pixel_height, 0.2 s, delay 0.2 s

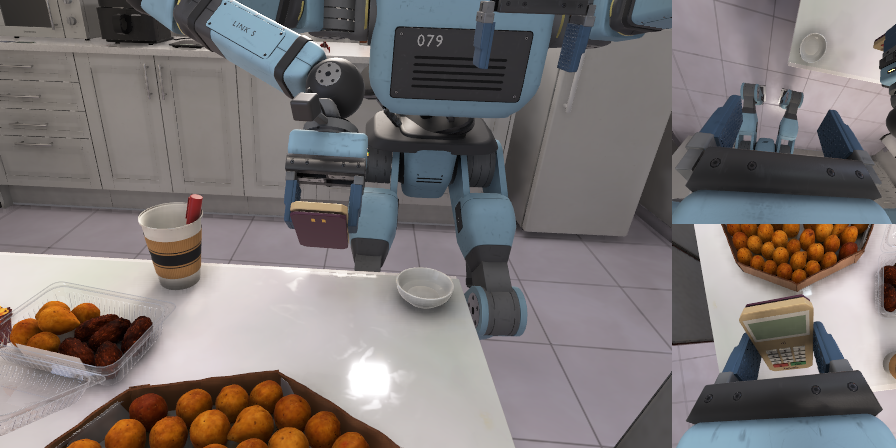R -9 245 495, -7 75 -65, -99 0 10, 63. L 232 67 590, 0 100 0, -100 0 5, 94. Camera 411, 1 45 89, 100 -3 0

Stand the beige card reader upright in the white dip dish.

R374215156467498503490
